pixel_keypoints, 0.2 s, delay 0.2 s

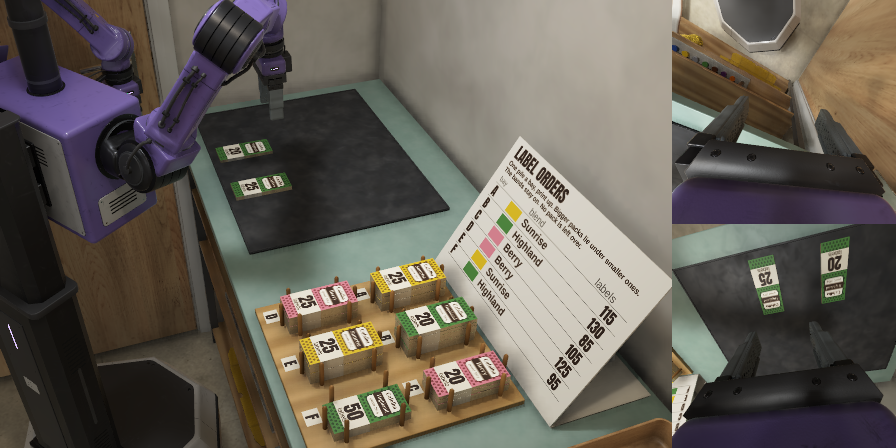R -139 -256 1590, 1 79 62, -33 -58 74, 69. L -493 -232 1752, 0 79 61, -64 -47 61, 94. Base. Camera 1831, 0 -79 -62

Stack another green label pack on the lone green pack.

R419316515428404514418373514 L284285500282339500304367500 B500500500
